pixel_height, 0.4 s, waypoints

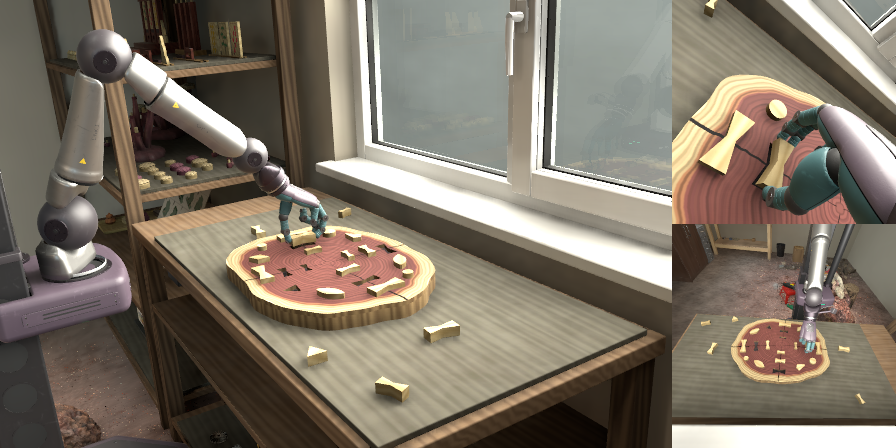R -112 507 1470, -1 100 0, 90 1 44, 54, tips 14 12 124, 23 80 125, 6 81 125, -10 43 56, -22 42 51. Base. Camera 582, -2 31 95, 100 6 0

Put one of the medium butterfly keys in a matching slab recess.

R301235070498501498485t501523497i499488499m500489498r500499500l501500500 B500500500
